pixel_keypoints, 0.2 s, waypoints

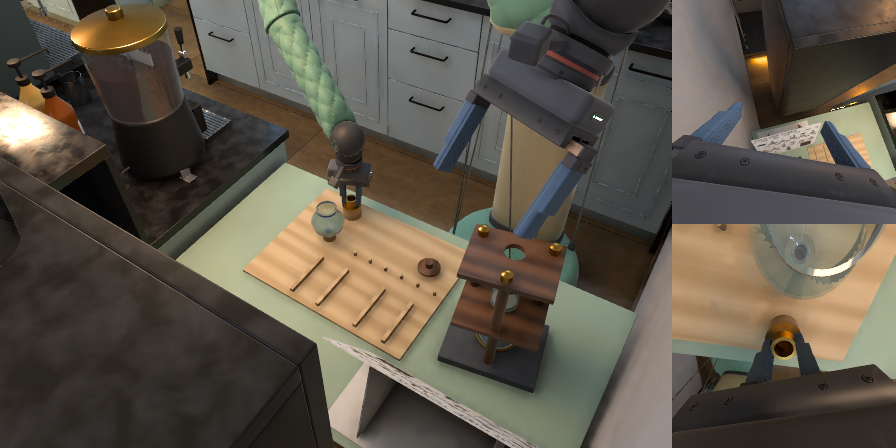R 43 -67 1594, 7 69 72, -97 -12 21, 29. L 144 -33 563, -43 82 37, -49 -56 67, 110. Camera 1164, -7 -69 -72

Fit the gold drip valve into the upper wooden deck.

R511401488517453490511452487 L718280500
